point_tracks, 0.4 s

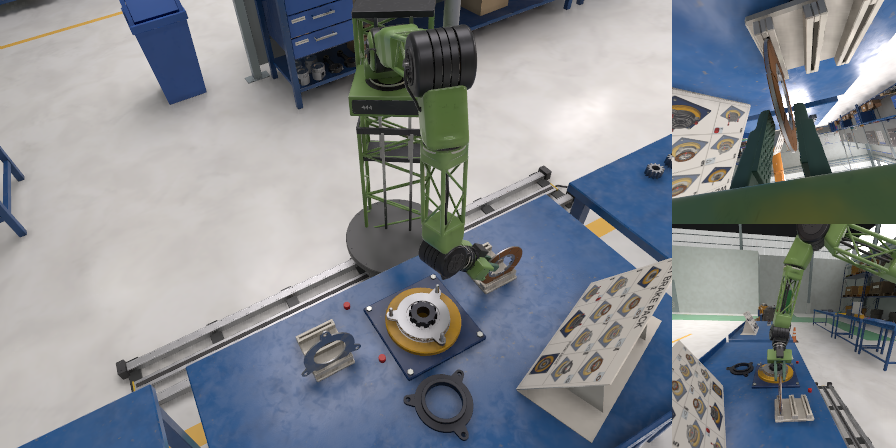R 440 112 1324, 73 16 66, -44 -64 64, 23. Base. Camera 1212, -10 -67 -74
0: (468.2, 258.4, 1.245)
1: (496.7, 268.2, 1.310)
2: (486.7, 257.7, 1.338)
base: (0.000, 0.000, 0.000)

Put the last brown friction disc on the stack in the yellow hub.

0: (468.3, 258.2, 1.244)
1: (494.1, 265.4, 1.317)
2: (489.3, 260.3, 1.330)
